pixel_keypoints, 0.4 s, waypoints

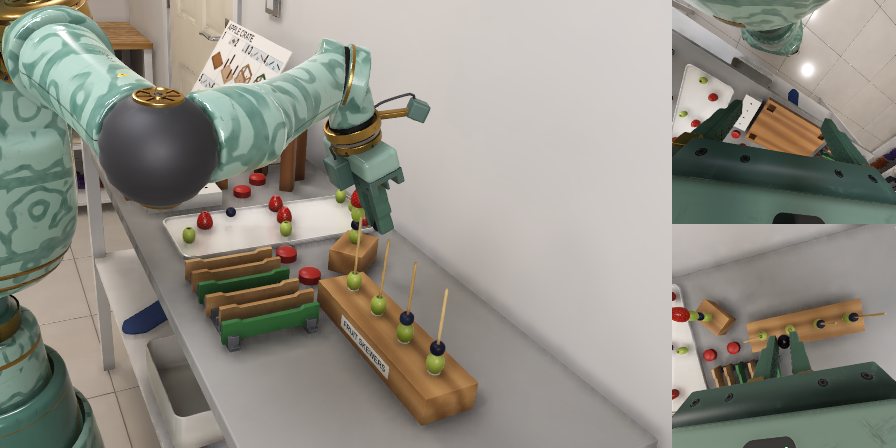R 58 -6 854, 26 78 56, 47 41 -79, 17. L -477 -291 1128, -8 90 43, -74 -35 58, 110. Base. Camera 548, 8 -90 -43

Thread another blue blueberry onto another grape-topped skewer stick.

R531389500546496498558510503 L223148501 B500500500
